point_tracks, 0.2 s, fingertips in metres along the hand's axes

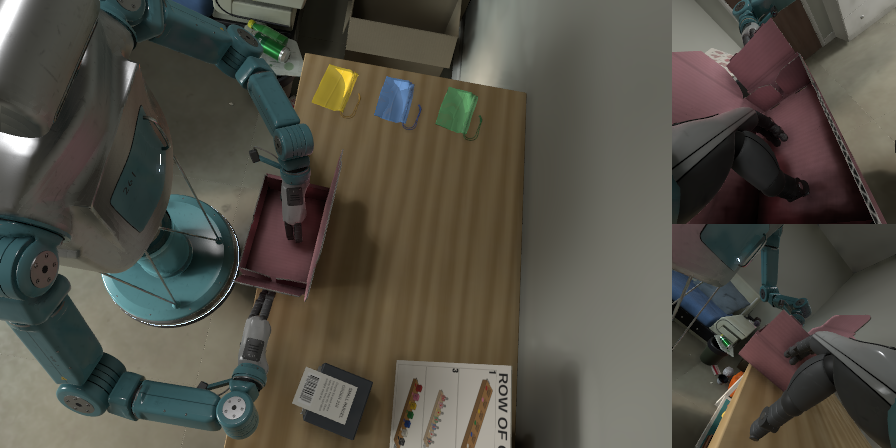R -159 201 1040, 4 -20 98, 23 -95 -20, 96, tips 16 -12 123, 21 106 124, 4 102 125. L -106 -9 1154, -8 31 95, -13 -95 30, 66, tips 15 -6 124, 21 -86 125, 4 -88 125. Base. Camera 1919, 8 -30 -95
0: (249.1, 341.5, 0.923)
1: (255.7, 341.3, 1.052)
2: (266.5, 292.0, 1.028)
3 thumb: (0.016, -0.012, 0.123)
4 index: (0.021, 0.106, 0.124)
5 middle: (0.004, 0.102, 0.125)
10: (290.3, 201.4, 1.041)
11: (288.8, 202.1, 1.167)
12: (292.4, 236.3, 1.142)
13 thumb: (0.015, -0.006, 0.124)
14 index: (0.021, -0.086, 0.125)
15 middle: (0.004, -0.088, 0.125)
base: (0.000, 0.000, 0.000)

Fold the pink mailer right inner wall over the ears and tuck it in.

0: (249.8, 341.4, 0.921)
1: (256.2, 341.1, 1.050)
2: (267.1, 291.7, 1.026)
3 thumb: (0.015, -0.008, 0.124)
4 index: (0.021, 0.103, 0.125)
5 middle: (0.004, 0.097, 0.125)
10: (290.1, 202.4, 1.054)
11: (288.3, 202.4, 1.180)
12: (291.9, 236.7, 1.155)
14 index: (0.021, -0.087, 0.126)
